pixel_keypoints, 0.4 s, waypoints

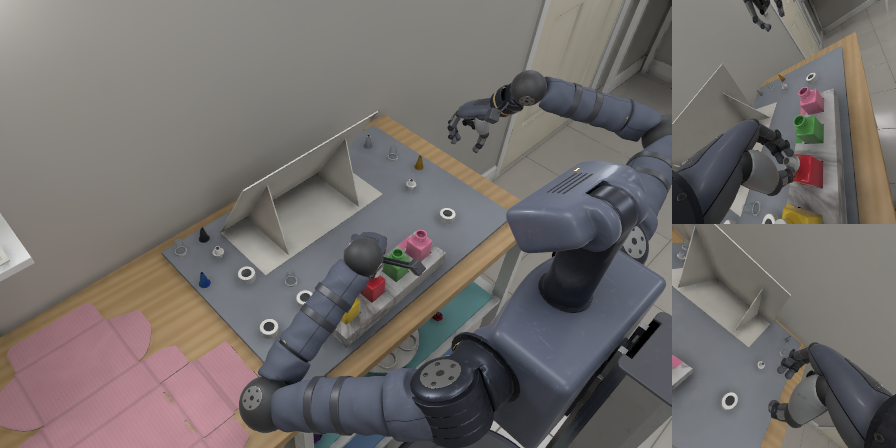R 316 -198 1362, -1 68 74, -74 -50 45, 41, tips 15 19 124, 24 75 126, 6 75 126, -10 40 66, -21 39 59. L 82 100 1246, -3 60 80, -22 77 -59, 12, tips 15 -33 124, 24 -61 126, 6 -58 124, -10 -43 56, -22 -42 51. Base. Camera 1985, 1 -67 -74

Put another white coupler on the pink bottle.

R637316500640386499617368501t500499500i500500500m500500500r500500499l500500500 L531492491524560482530529496t500513500i500486500m500484501r500502506l500502506 B500500500
